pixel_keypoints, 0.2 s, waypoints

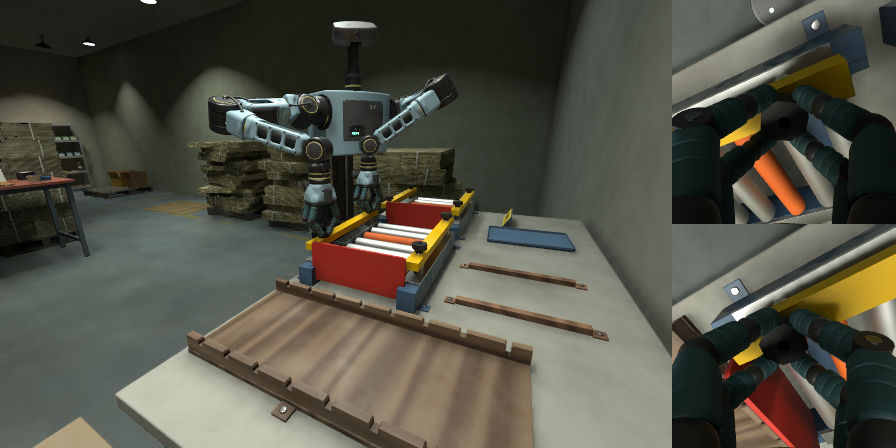R -40 16 856, 3 96 29, 84 -18 51, 6, tips 20 -11 129, 19 12 130, -19 13 130, -19 -11 130. L 119 -64 1117, 2 96 28, 82 -18 54, 10, tips 19 13 130, 19 -13 130, -19 -13 130, -19 12 130. Base. Camera 379, -3 -96 -28

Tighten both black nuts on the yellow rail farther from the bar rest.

R483444499482506507488506492t499511494i500481491m500480490r500519490 L531423500533472495529473505t500501500i500499500m500499500r500501500 B500500500
